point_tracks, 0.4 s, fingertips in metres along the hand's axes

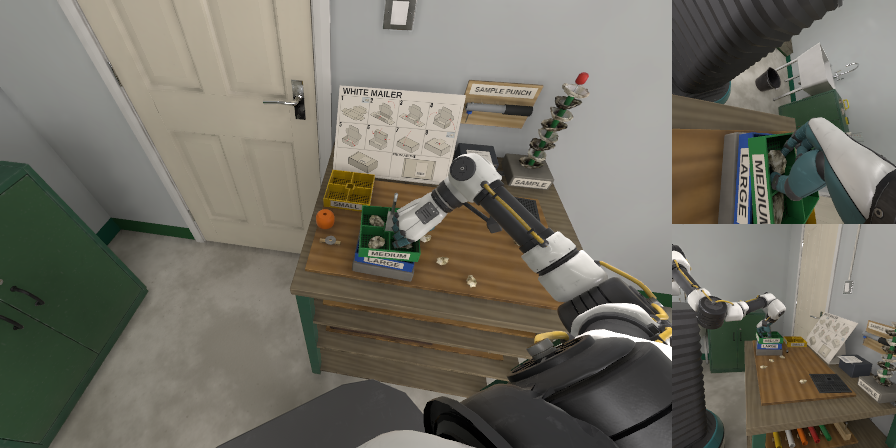R 162 38 734, -23 37 90, -78 49 -40, 17, tips 15 23 124, 15 66 125, 6 45 62, -10 43 56, -22 42 51. Base. Head -24 49. Camera 694, 0 -65 -76
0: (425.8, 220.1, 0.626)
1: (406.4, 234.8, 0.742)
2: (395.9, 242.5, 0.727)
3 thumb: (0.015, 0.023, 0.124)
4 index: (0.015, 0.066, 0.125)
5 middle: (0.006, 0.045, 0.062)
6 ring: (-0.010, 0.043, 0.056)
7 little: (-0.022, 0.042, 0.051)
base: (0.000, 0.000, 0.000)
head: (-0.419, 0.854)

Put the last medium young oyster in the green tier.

0: (425.0, 222.5, 0.632)
1: (403.8, 238.3, 0.744)
2: (397.6, 242.8, 0.736)
3 thumb: (0.015, 0.027, 0.123)
4 index: (0.016, 0.061, 0.124)
5 middle: (0.006, 0.045, 0.063)
